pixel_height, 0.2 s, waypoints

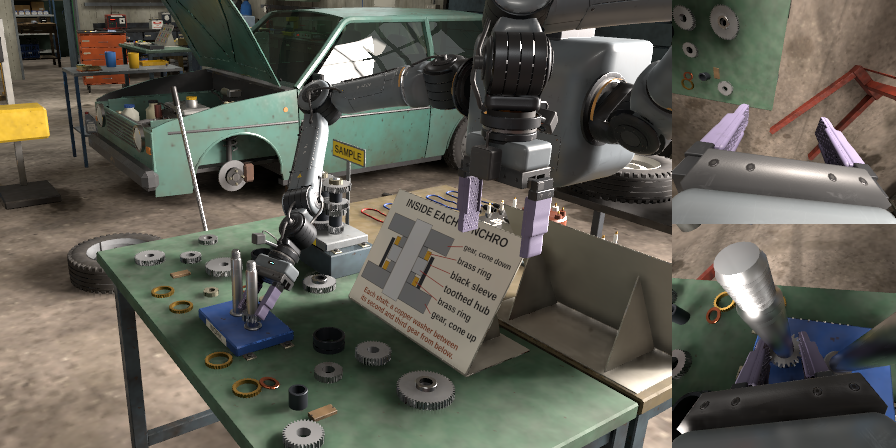R -174 665 1279, -45 67 -59, -80 0 60, 41. L 208 286 764, 0 100 0, 56 0 -83, 94. Base. Camera 732, 0 34 94, 100 -1 0

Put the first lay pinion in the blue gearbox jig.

R252315052500500500490 L497232446 B500500500
